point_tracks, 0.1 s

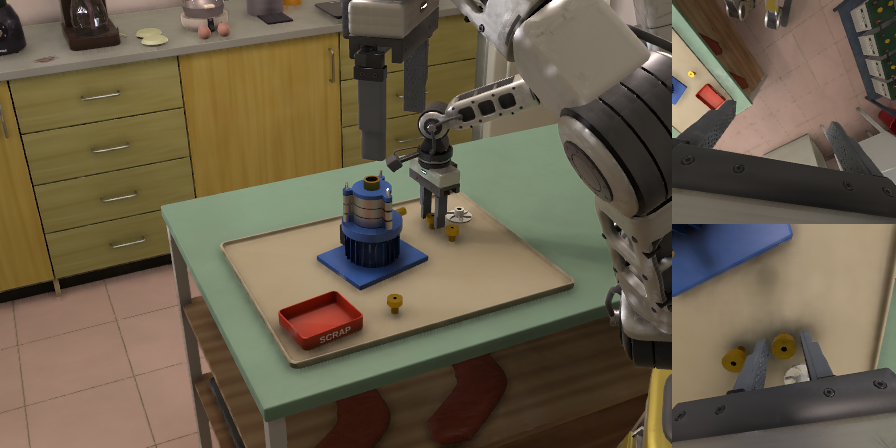R 195 -14 1604, 3 87 49, -46 -42 78, 38. L 55 -95 732, 3 87 49, -37 46 -81, 110. Base. Camera 804, -3 -87 -49
0: (433.5, 161.8, 1.545)
1: (439.9, 221.9, 1.581)
2: (423.8, 210.0, 1.626)
10: (395.5, -12.4, 0.674)
11: (371.0, 147.0, 0.680)
12: (414.9, 96.5, 0.785)
base: (0.000, 0.000, 0.000)

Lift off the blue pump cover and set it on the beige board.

0: (433.6, 157.5, 1.540)
1: (440.0, 217.9, 1.576)
2: (423.9, 206.0, 1.622)
